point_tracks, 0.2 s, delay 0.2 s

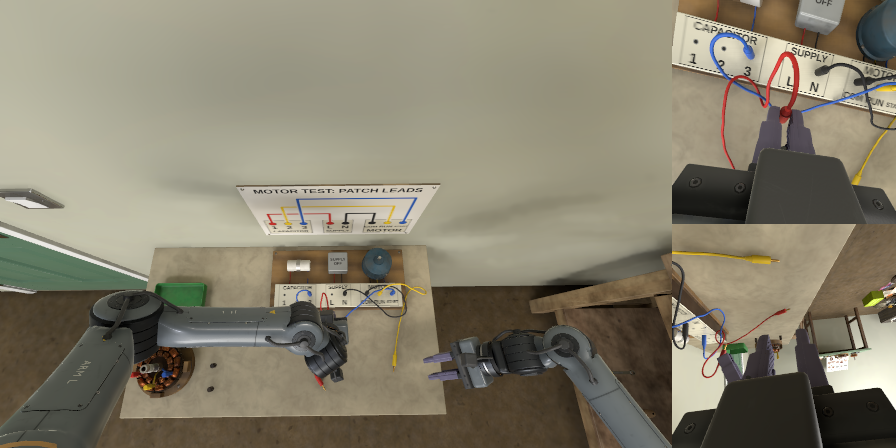R 232 344 746, -70 40 59, 23 91 -35, 26. L -19 247 819, 0 -4 100, 100 -7 -1, 11. Base. Head 0 69. Camera 1807, 0 -36 -93
0: (480.6, 359.5, 0.674)
1: (428.7, 356.6, 0.754)
2: (435.0, 376.9, 0.737)
10: (326.2, 334.8, 0.699)
11: (333.4, 316.4, 0.818)
12: (321.8, 317.1, 0.819)
base: (0.000, 0.000, 0.000)
head: (-0.001, 1.199)

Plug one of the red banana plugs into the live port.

0: (480.6, 359.1, 0.675)
1: (428.7, 356.2, 0.754)
2: (435.0, 376.5, 0.738)
10: (330.2, 325.9, 0.752)
11: (334.1, 296.4, 0.863)
12: (326.9, 296.5, 0.863)
head: (0.001, 1.199)
